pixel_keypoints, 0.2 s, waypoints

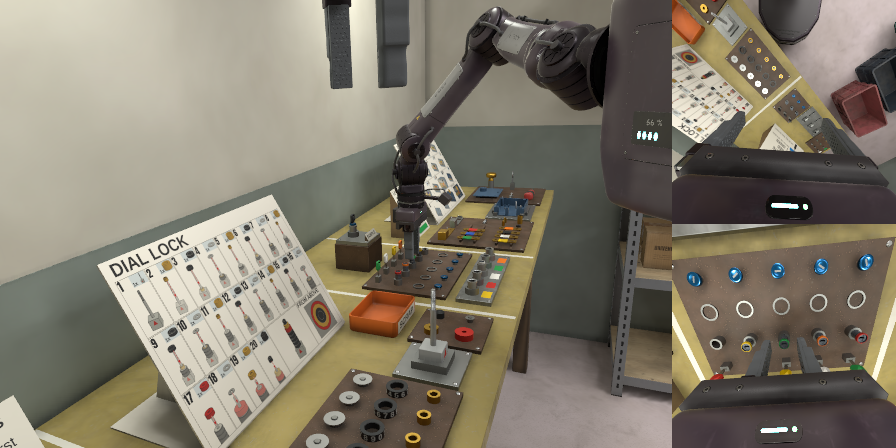R 194 70 1272, 6 96 27, -43 27 -86, 36. L 24 -129 430, 6 96 27, 31 24 -92, 110. Base. Camera 471, -6 -96 -27

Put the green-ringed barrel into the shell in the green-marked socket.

R574473500578536500571547500 L521095499557271499503278499 B500500500
